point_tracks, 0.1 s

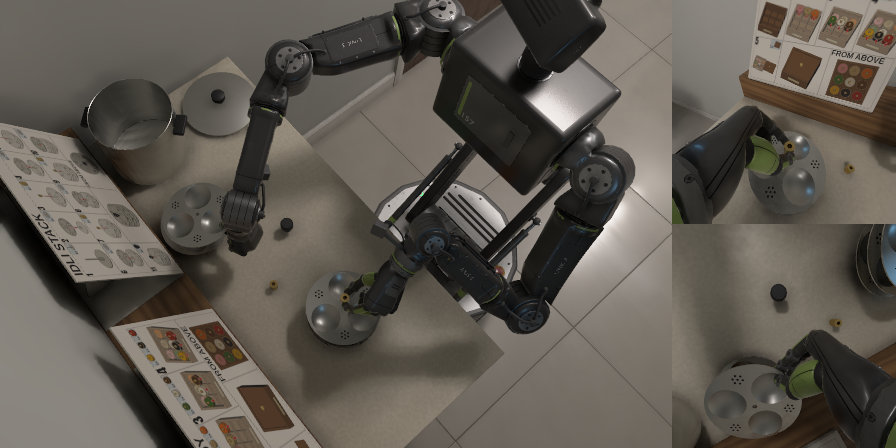R -241 8 1358, -67 -4 74, 61 53 59, 0, tips 15 36 124, 22 47 124, 6 46 124, -10 42 56, -22 42 51. L 25 150 1230, -62 20 76, 15 -92 37, 4, tips 15 -34 124, 15 -60 126, 7 -45 63, -10 -43 56, -22 -42 50. Base. Camera 1349, 2 -37 -93
0: (258.3, 229.0, 1.269)
1: (223.9, 224.0, 1.352)
2: (230.3, 228.8, 1.364)
3: (0.015, 0.036, 0.124)
4: (0.022, 0.047, 0.124)
5: (0.006, 0.046, 0.124)
6: (-0.010, 0.042, 0.056)
7: (-0.022, 0.042, 0.051)
10: (388.3, 290.4, 1.139)
11: (348.2, 291.7, 1.235)
12: (346.5, 303.2, 1.226)
13: (0.015, -0.034, 0.124)
14: (0.015, -0.060, 0.126)
15: (0.007, -0.045, 0.063)
16: (-0.010, -0.043, 0.056)
17: (-0.022, -0.042, 0.050)
base: (0.000, 0.000, 0.000)

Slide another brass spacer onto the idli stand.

0: (258.4, 229.0, 1.269)
1: (224.0, 224.0, 1.352)
2: (230.4, 228.7, 1.364)
3: (0.019, 0.063, 0.111)
4: (0.019, 0.032, 0.117)
5: (0.005, 0.037, 0.118)
10: (387.5, 292.2, 1.153)
11: (347.8, 294.3, 1.247)
12: (346.4, 303.7, 1.240)
13: (0.016, -0.045, 0.121)
14: (0.017, -0.049, 0.122)
17: (-0.021, -0.041, 0.051)
